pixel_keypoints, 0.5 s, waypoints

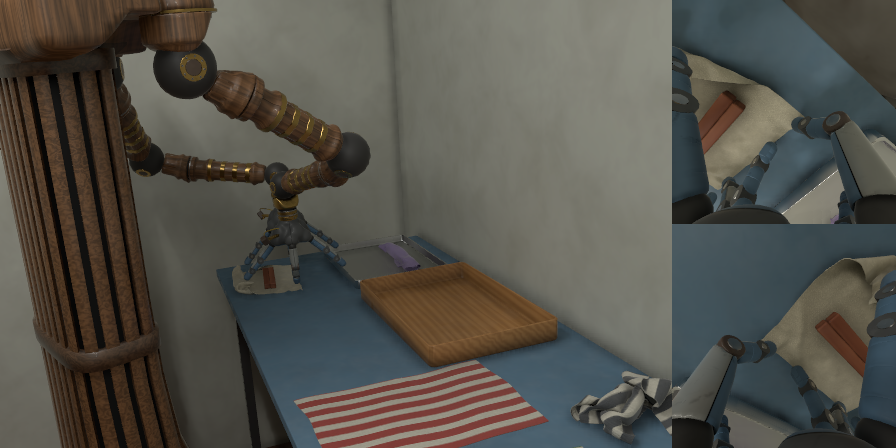R -122 156 2100, 11 96 26, -12 -25 96, 37, tips 0 -28 179, 146 0 157, 0 28 179, -146 0 157. L -143 112 2265, 16 95 27, -12 -26 96, 37, tips 0 28 179, 146 0 157, 0 -28 179, -146 0 157. Base. Camera 725, -8 -96 -26

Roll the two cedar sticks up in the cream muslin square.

R455529501461589501460579501t500500500i500500500m500500500r499500500 L451507501456554501457562501t500500500i500500500m500500501r500500500 B500500500
